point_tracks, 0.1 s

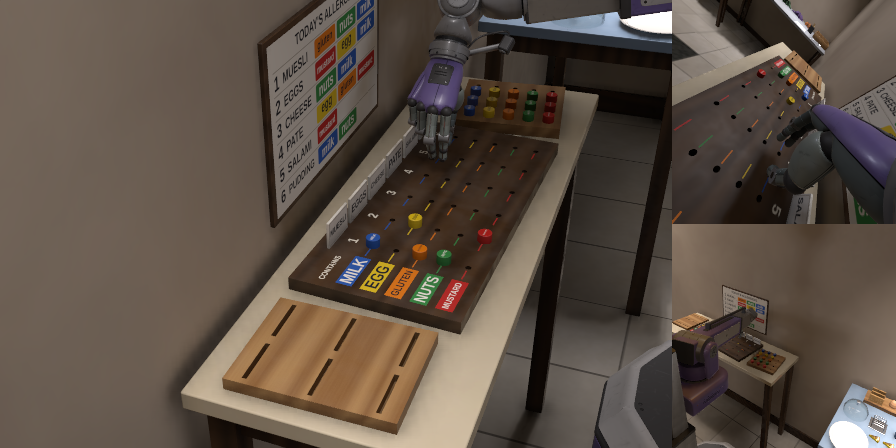R 174 -128 1457, 1 84 54, -38 50 -78, 37, tips 15 21 122, 24 74 123, 6 74 123, -9 31 78, -18 32 70. Base. Camera 742, -2 -84 -54
0: (445.5, 75.9, 1.392)
1: (446.3, 137.0, 1.479)
2: (436.2, 152.2, 1.434)
3: (0.015, 0.021, 0.122)
4: (0.024, 0.074, 0.123)
5: (0.006, 0.074, 0.123)
6: (-0.009, 0.031, 0.078)
7: (-0.018, 0.032, 0.070)
base: (0.000, 0.000, 0.000)

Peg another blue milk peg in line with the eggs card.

0: (453.4, 61.5, 1.443)
1: (453.5, 120.9, 1.531)
2: (444.8, 135.6, 1.486)
3: (0.015, 0.022, 0.122)
4: (0.024, 0.073, 0.123)
7: (-0.018, 0.032, 0.071)
